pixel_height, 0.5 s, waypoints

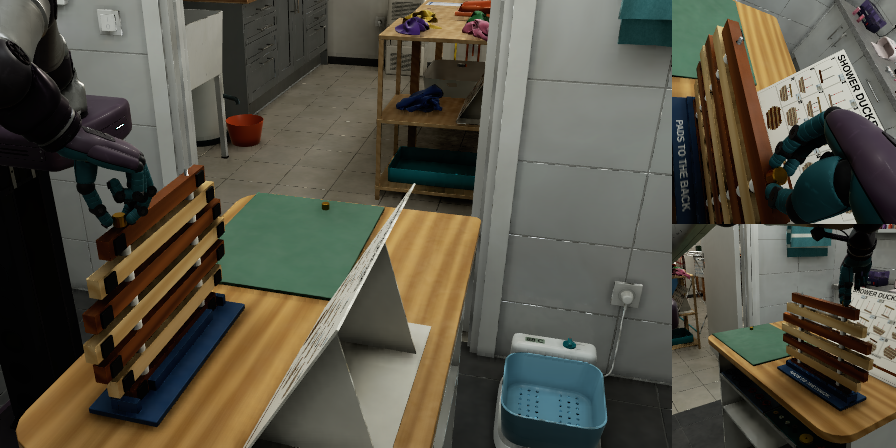R -288 391 831, 0 100 0, 83 0 56, 14, tips 15 32 124, 23 60 125, 6 61 125, -10 40 66, -21 39 59. Base. Camera 689, 0 44 90, 100 0 0

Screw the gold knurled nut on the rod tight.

R117213298500507500486t501514495i499492497m500493497r500500495l501501496 B500500500
